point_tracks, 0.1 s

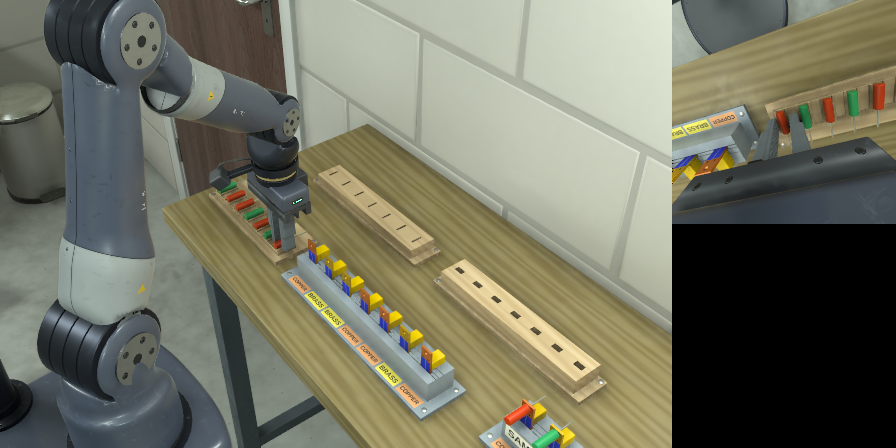R -83 21 1254, 4 77 63, -57 -50 65, 19. Base. Camera 827, -4 -78 -62
0: (275.5, 174.6, 1.178)
1: (288.7, 242.8, 1.241)
2: (276.0, 230.3, 1.267)
base: (0.000, 0.000, 0.000)

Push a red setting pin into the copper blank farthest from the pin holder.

0: (274.8, 163.6, 1.160)
1: (285.0, 230.5, 1.229)
2: (278.3, 224.0, 1.242)
